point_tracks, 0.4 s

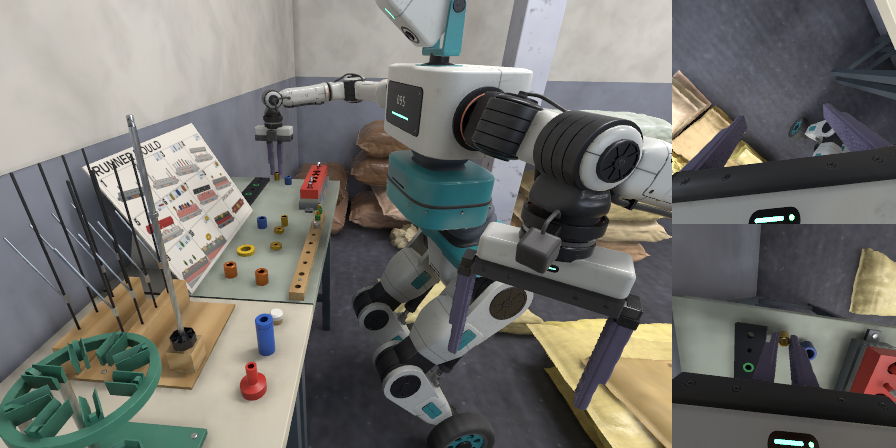R -224 -198 1319, -1 90 45, 100 5 -7, 18. L 213 168 418, -1 90 44, -83 -25 49, 128. Base. Camera 450, 1 -90 -44
0: (273.5, 138.3, 1.265)
1: (270.6, 170.1, 1.320)
2: (280.5, 170.5, 1.317)
10: (540.3, 281.0, 0.366)
11: (451.3, 338.2, 0.455)
12: (586.5, 394.7, 0.382)
base: (0.000, 0.000, 0.000)

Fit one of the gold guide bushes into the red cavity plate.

0: (279.0, 119.3, 1.233)
1: (278.2, 152.8, 1.287)
2: (283.6, 153.0, 1.285)
10: (540.4, 281.1, 0.366)
11: (451.4, 338.3, 0.455)
12: (586.6, 394.8, 0.382)
